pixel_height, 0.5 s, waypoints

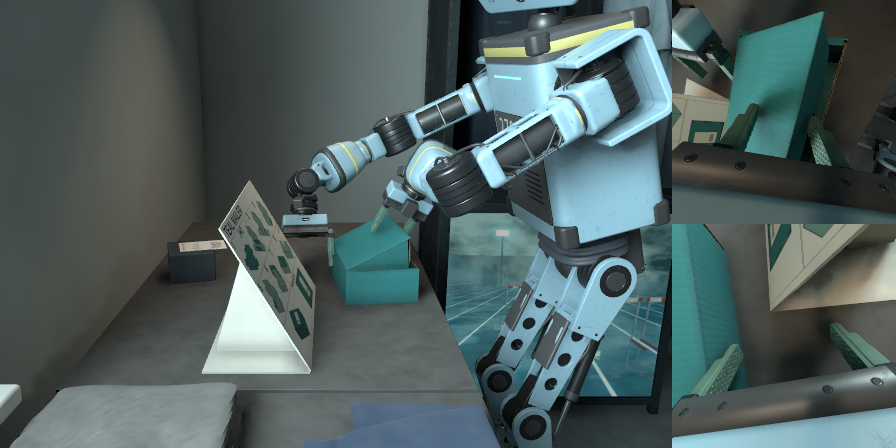R -69 494 1471, 7 85 -52, -99 -1 -14, 109. L 129 414 1474, -45 87 19, 89 43 14, 62. Base. Camera 540, 0 26 97, 100 -1 0

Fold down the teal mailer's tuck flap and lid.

R306263045500500500501 L385235117499499504499 B500500500
